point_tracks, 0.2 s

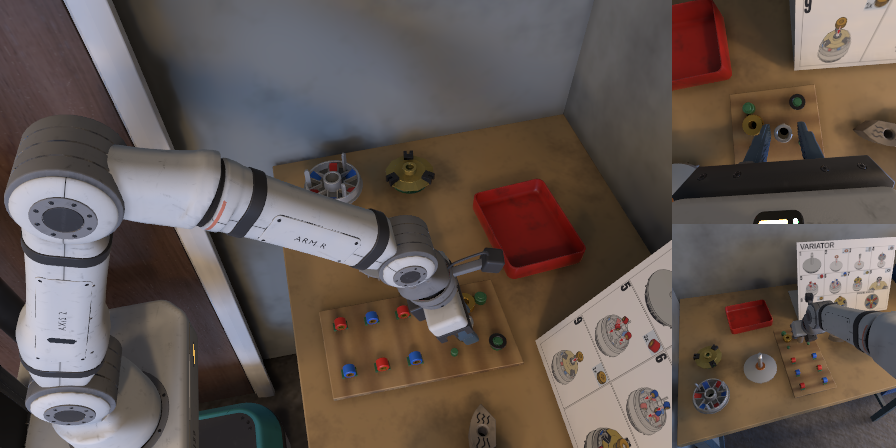R 190 146 867, 49 51 71, 13 77 -63, 37. Camera 829, -9 -62 -78
0: (434.2, 287.1, 0.782)
1: (459.1, 305.4, 0.885)
2: (469.4, 339.2, 0.849)

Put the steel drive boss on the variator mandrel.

0: (434.1, 288.8, 0.785)
1: (459.0, 306.8, 0.889)
2: (469.2, 340.6, 0.853)
